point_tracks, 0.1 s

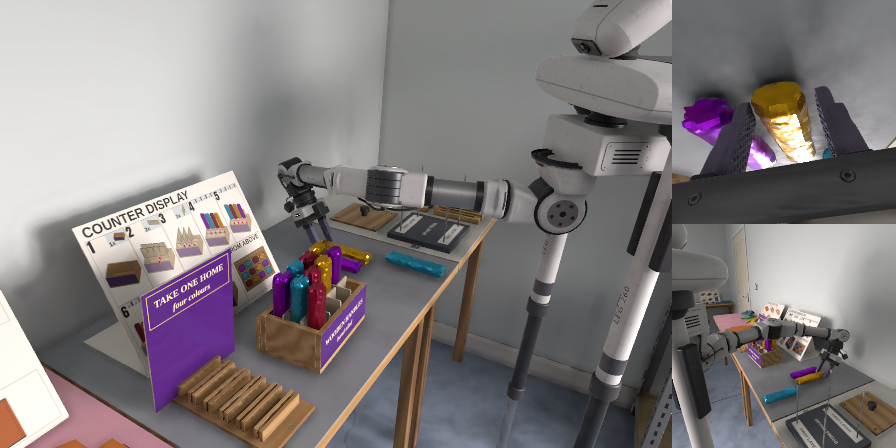R -34 55 1382, 40 91 11, 51 -32 80, 51. Base. Camera 633, 3 -91 -40
0: (306.1, 203.8, 1.368)
1: (316.5, 246.7, 1.354)
2: (329.7, 237.9, 1.410)
base: (0.000, 0.000, 0.000)

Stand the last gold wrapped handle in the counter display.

0: (306.2, 203.7, 1.368)
1: (316.9, 246.3, 1.355)
2: (329.4, 238.0, 1.408)
